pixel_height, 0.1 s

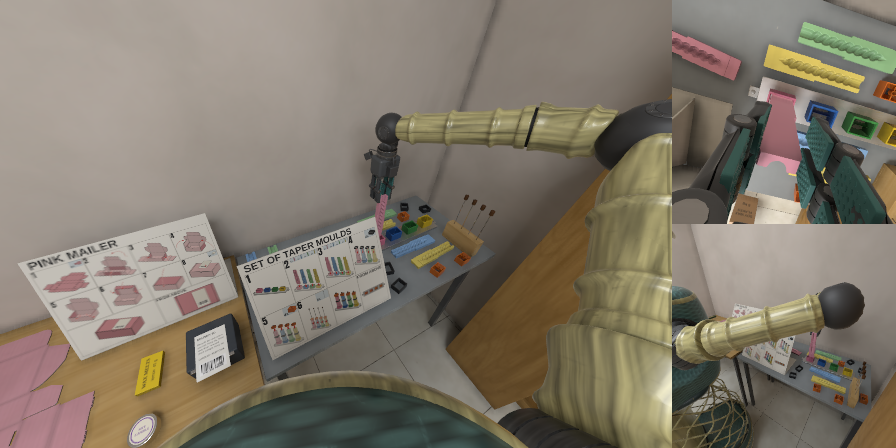R 163 466 681, 1 100 0, 89 -1 46, 34. Base. Camera 722, 0 67 74, 100 0 0

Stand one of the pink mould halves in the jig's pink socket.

R379196241500500500496 B500500500
